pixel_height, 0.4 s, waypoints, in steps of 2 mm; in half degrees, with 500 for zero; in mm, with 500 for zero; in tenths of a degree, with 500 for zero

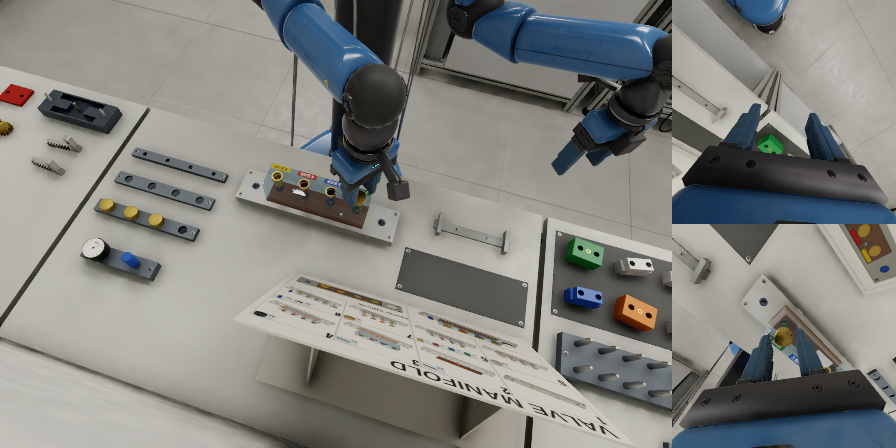R 59 575 346, 0 100 0, -79 0 -61, 34. L 461 568 414, 0 100 0, 95 0 30, 64. Base. Camera 1534, 3 90 44, 100 -3 0

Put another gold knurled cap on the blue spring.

R310190481500470500500 L577160483 B500500500
